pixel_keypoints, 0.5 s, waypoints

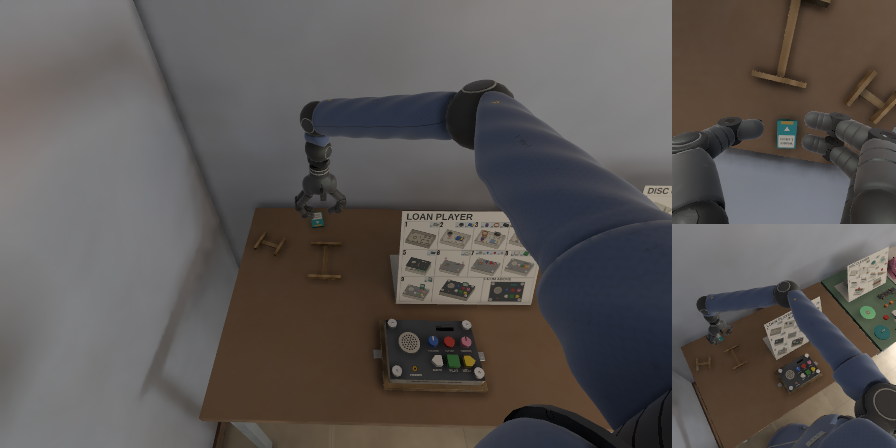R -52 -37 1127, 0 69 73, -99 9 -9, 46, tips 0 -35 159, 15 33 160, -15 33 160. Base. Camera 923, 0 -67 -74

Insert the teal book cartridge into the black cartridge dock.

R478440576490476572470478571t500500501i500500500m500500500 B500500500
